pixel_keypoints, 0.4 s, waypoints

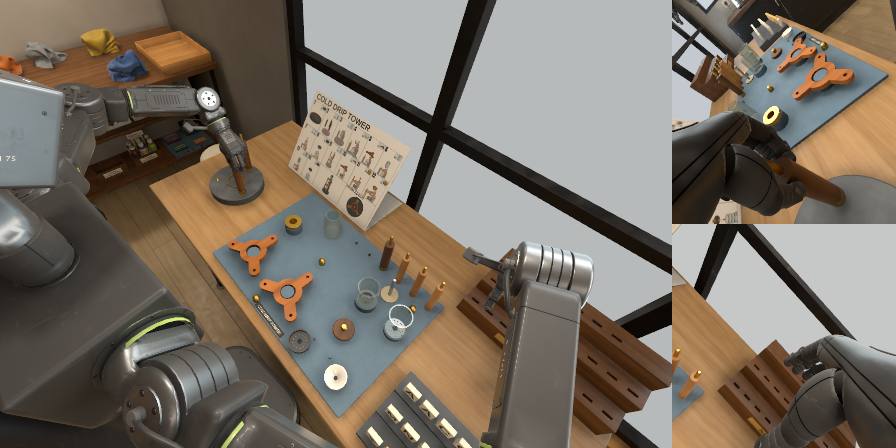R 290 106 545, -3 62 78, 65 -58 49, 81, tips 13 -10 103, 18 89 104, 3 90 105, -11 90 102, -24 88 86. L -322 -182 987, -3 62 79, -72 -56 41, 18, tips 15 -25 104, 20 -56 105, 4 -56 104, -9 -35 47, -18 -35 43. Base. Camera 820, 3 -62 -78

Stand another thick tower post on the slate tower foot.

R701531500651619500674562500 L390366500398410498400417502t497481493i499509498m501507497r501501500l501501500 B501501500
